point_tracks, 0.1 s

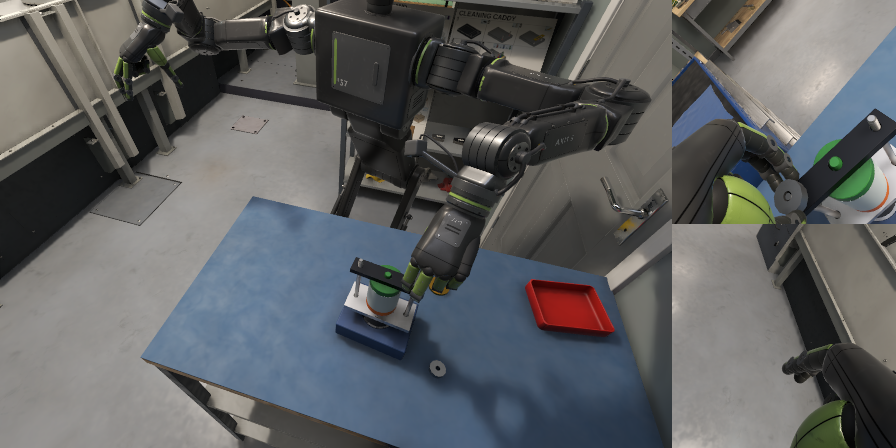R -444 -330 786, -2 67 74, -84 39 -37, 96, tips 15 -12 123, 24 105 124, 6 106 125, -10 40 66, -21 39 60. L 135 90 517, -2 67 74, 56 -61 56, 22, tips 15 -28 124, 24 -66 125, 6 -65 125, -10 -40 59, -21 -40 54. Base. Camera 639, 2 -67 -74
0: (130.7, 33.3, 0.697)
1: (177.4, 82.4, 0.807)
2: (127.3, 93.5, 0.764)
3: (0.015, -0.012, 0.123)
4: (0.024, 0.105, 0.124)
5: (0.006, 0.106, 0.125)
6: (-0.010, 0.040, 0.066)
7: (-0.021, 0.039, 0.060)
10: (438.7, 230.6, 0.428)
11: (424.4, 270.1, 0.529)
12: (413.6, 288.6, 0.506)
13: (0.015, -0.028, 0.124)
14: (0.024, -0.066, 0.125)
15: (0.006, -0.065, 0.125)
16: (-0.010, -0.040, 0.059)
17: (-0.021, -0.040, 0.054)
base: (0.000, 0.000, 0.000)

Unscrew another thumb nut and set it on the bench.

0: (130.7, 33.3, 0.697)
1: (177.3, 82.4, 0.807)
2: (127.2, 93.5, 0.764)
4: (0.023, 0.106, 0.124)
7: (-0.021, 0.038, 0.060)
10: (437.9, 230.6, 0.428)
11: (418.9, 272.0, 0.527)
12: (418.8, 286.8, 0.508)
13: (0.017, -0.034, 0.123)
14: (0.023, -0.061, 0.124)
15: (0.006, -0.060, 0.124)
16: (-0.010, -0.041, 0.057)
17: (-0.021, -0.040, 0.052)
